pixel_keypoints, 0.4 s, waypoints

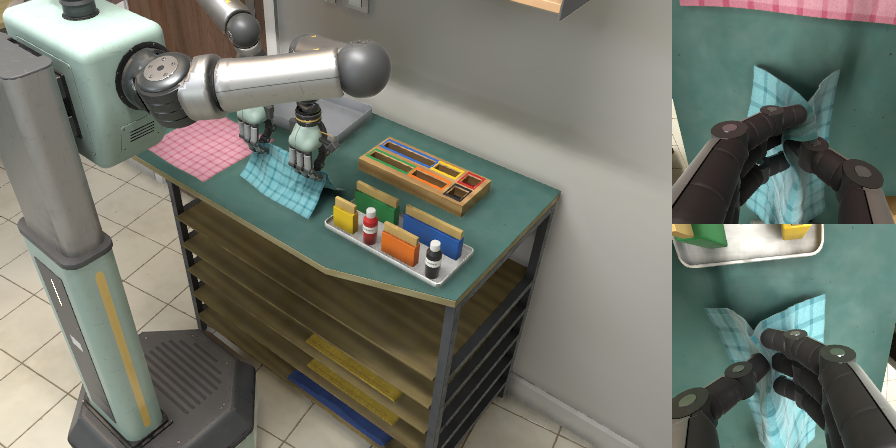R -61 -121 1581, 1 77 63, -66 48 -58, 0, tips 0 -21 142, 23 -8 143, 0 -3 145, -23 -4 142. L -195 -198 1669, 0 77 64, 65 -48 58, 0, tips 0 11 144, 23 8 142, 0 -5 148, -23 1 143. Base. Camera 1016, -1 -77 -64

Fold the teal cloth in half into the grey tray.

R466311498473372501467377501t500506498i500500500m500496497r500501501 L412278492420338495415343495t500485493i500501499m500514494r500501499 B500500500
